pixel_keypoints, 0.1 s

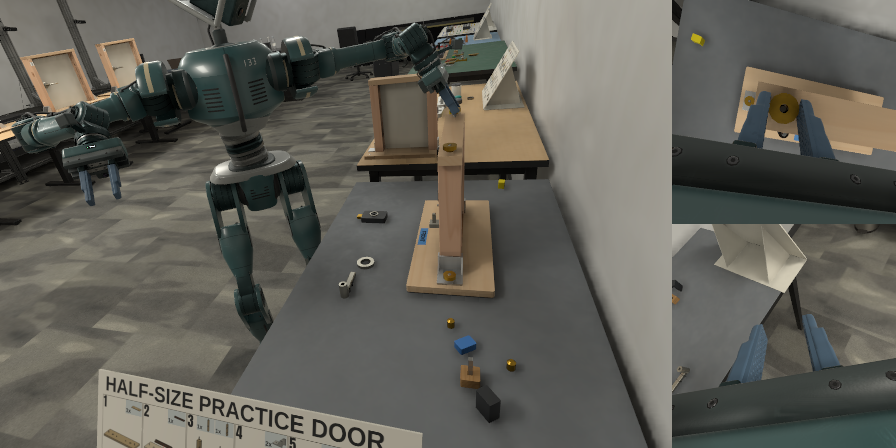R -461 -57 793, 38 83 -41, -92 29 -26, 38. L 320 -314 1079, 59 77 25, -29 49 -82, 28. Base. Camera 1378, -14 -87 -48

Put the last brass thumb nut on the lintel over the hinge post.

L593271502616329513617326491 B500500500
